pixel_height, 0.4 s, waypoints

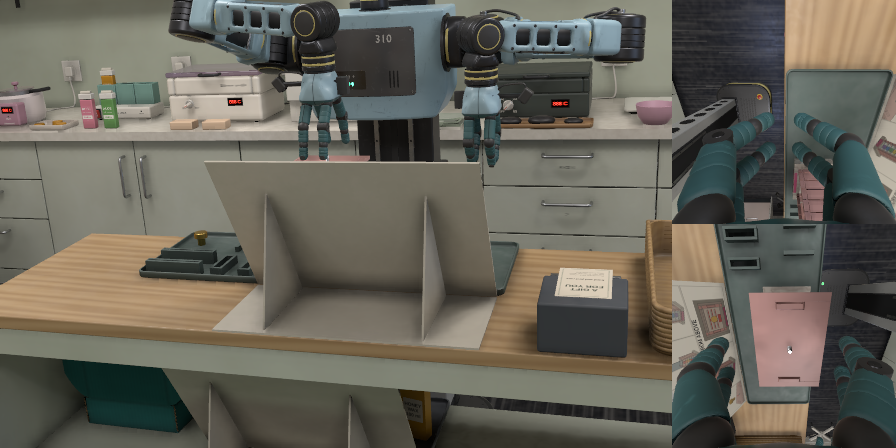R -44 334 1552, 0 100 0, 31 0 95, 112, tips 18 -65 131, 19 65 131, -19 66 131, -19 -65 131. L 245 380 1562, 0 100 0, -31 0 -95, 19, tips 19 18 131, 19 -18 131, -19 -17 131, -19 17 131. Base. Camera 555, -2 30 95, 100 7 0

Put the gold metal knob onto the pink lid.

R313143222500494500476t500513500i500486500m500487500r500513500 L482156176500500500501t500500500i500500500m500500500r500500500 B500500500
